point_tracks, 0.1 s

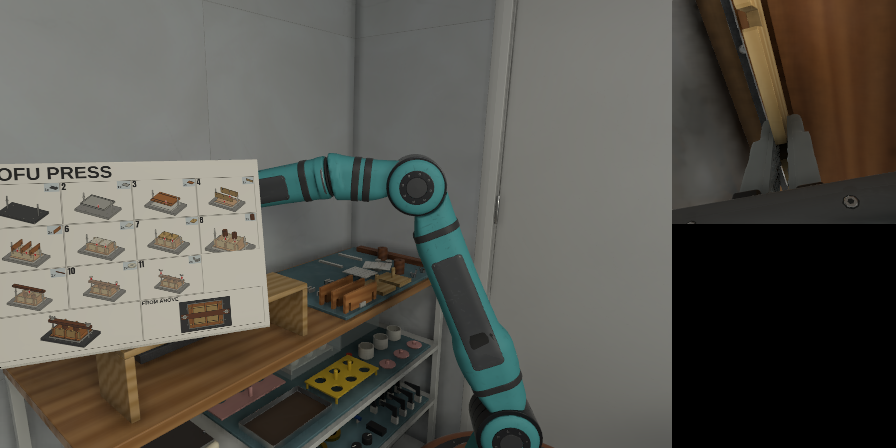R -412 160 1088, -17 92 35, 75 35 -56, 8. Base. Camera 489, 1 -98 -22
0: (170.6, 243.7, 1.046)
1: (165.8, 285.2, 1.096)
2: (171.7, 290.0, 1.080)
base: (0.000, 0.000, 0.000)

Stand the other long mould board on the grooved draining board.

0: (170.9, 247.0, 1.048)
1: (167.3, 288.9, 1.096)
2: (171.6, 292.4, 1.085)
